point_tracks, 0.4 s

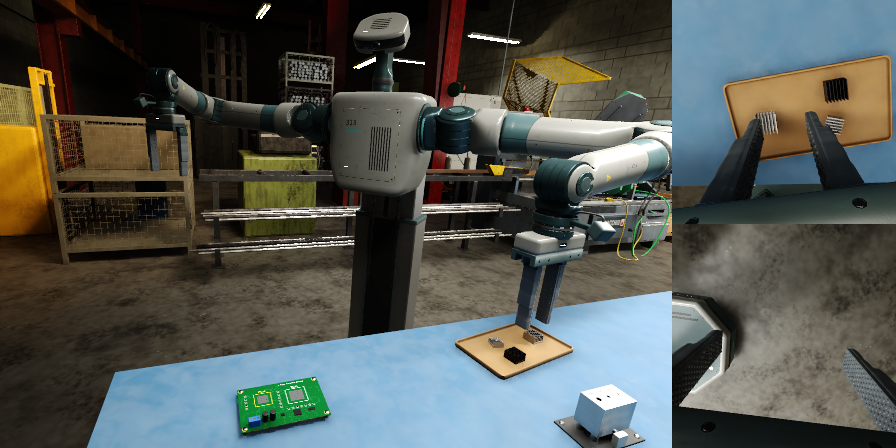R -520 -170 1133, -5 96 27, -86 -17 48, 128. L 370 176 681, -5 96 26, -90 7 -43, 46. Camera 392, 5 -96 -26
0: (165.0, 128.8, 1.101)
1: (183.8, 171.1, 1.098)
2: (153.1, 166.2, 1.168)
10: (545.4, 256.9, 0.650)
11: (520.5, 320.4, 0.667)
12: (543.9, 314.1, 0.695)

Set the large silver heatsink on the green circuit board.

0: (164.7, 129.0, 1.101)
1: (183.5, 171.2, 1.097)
2: (152.9, 166.4, 1.168)
10: (548.3, 260.2, 0.668)
11: (523.5, 321.5, 0.686)
12: (547.0, 315.6, 0.713)
